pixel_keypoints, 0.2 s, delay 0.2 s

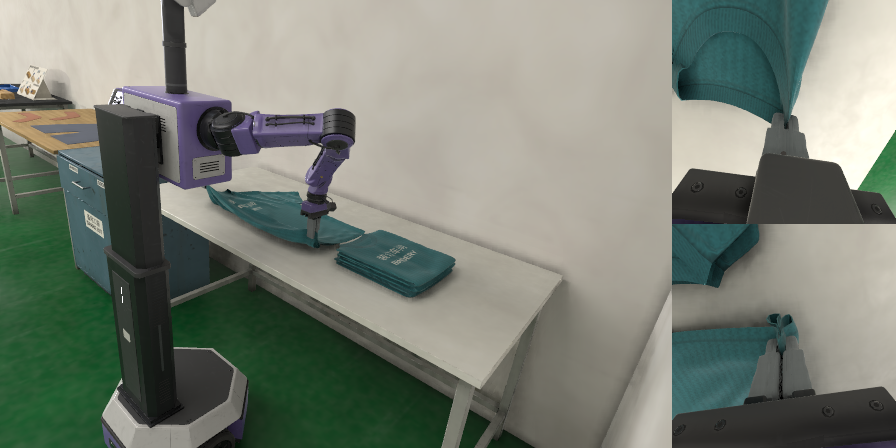R -83 35 1528, -12 93 35, -65 19 -74, 7. L -579 -172 1911, -13 93 35, -65 19 -74, 3. Base. Camera 696, 9 -92 -38

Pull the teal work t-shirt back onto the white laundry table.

R474480496470528490465530489 L365412497361452494362452489 B500500500
